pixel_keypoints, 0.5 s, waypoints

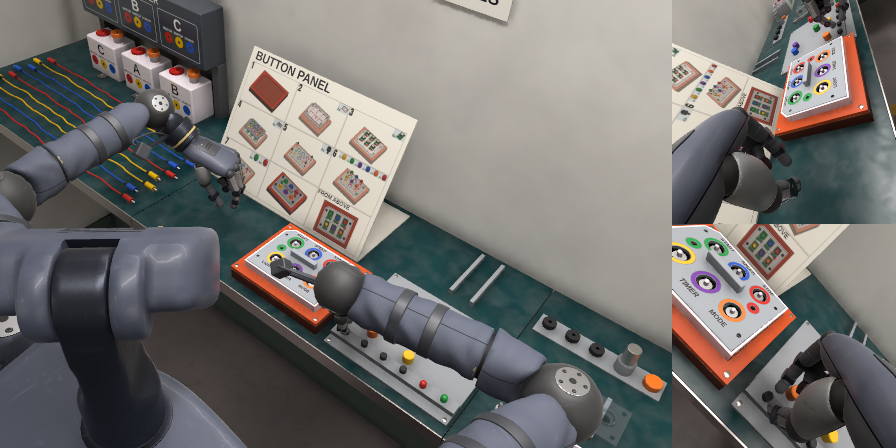R 21 167 1058, -7 75 66, 40 -59 70, 2, tips 16 33 123, 16 56 123, 6 44 73, -10 40 65, -21 39 59. L -216 -43 1225, 10 77 62, -96 -7 25, 5, tips 15 -33 125, 16 -60 125, 6 -44 74, -10 -40 66, -22 -39 59. Camera 1724, 6 -75 -66

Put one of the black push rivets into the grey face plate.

R515583516507662514513646517t500502502i500503502m500500501r500500501l500500501 L376389500384465501397467500t499501500i500499500m500500500r500500500l500500500
